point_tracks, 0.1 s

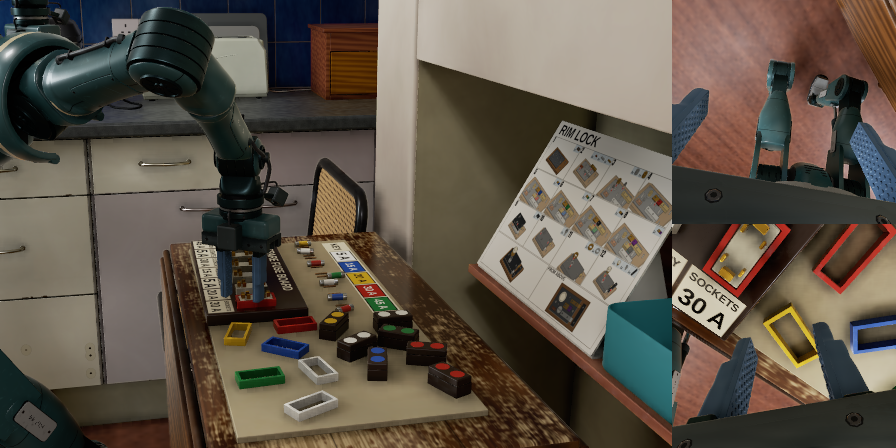R -143 102 1348, -1 96 27, 92 12 -38, 44. L -565 -254 1675, -1 96 27, 80 17 -57, 110. Base. Camera 1294, 1 -96 -27
0: (239.9, 213.7, 1.315)
1: (223.0, 286.6, 1.360)
2: (260.1, 292.8, 1.336)
10: (30.7, 23.9, 1.642)
11: (57.8, 91.6, 1.638)
12: (15.8, 86.1, 1.712)
base: (0.000, 0.000, 0.000)

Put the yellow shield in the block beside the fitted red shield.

0: (237.4, 219.4, 1.306)
1: (218.9, 293.8, 1.346)
2: (259.2, 297.8, 1.331)
